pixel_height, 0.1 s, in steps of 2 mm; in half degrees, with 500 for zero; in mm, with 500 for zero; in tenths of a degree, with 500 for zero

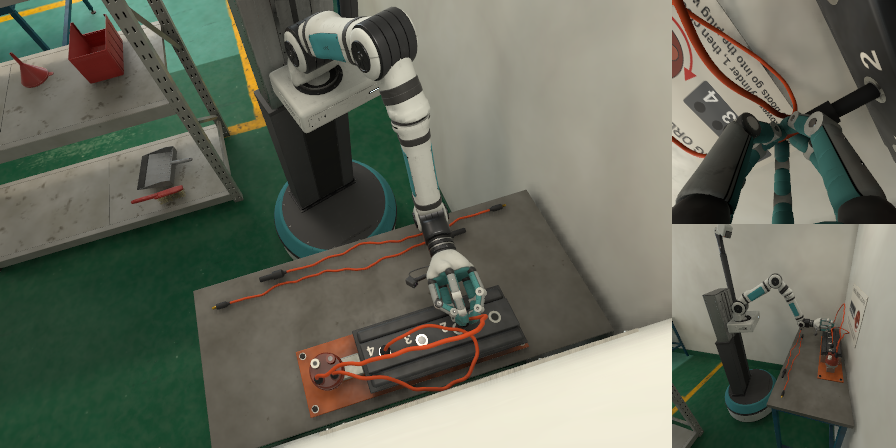R 201 818 177, 18 -3 -98, 98 2 18, 9, tips 0 -7 141, 10 -8 144, 9 11 144, -11 11 146, -10 -7 144. Base. Camera 1828, -8 89 45, 100 9 0

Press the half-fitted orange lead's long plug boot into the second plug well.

R465317502500500500491t500504498i487508490m490487490r513486488l512508491
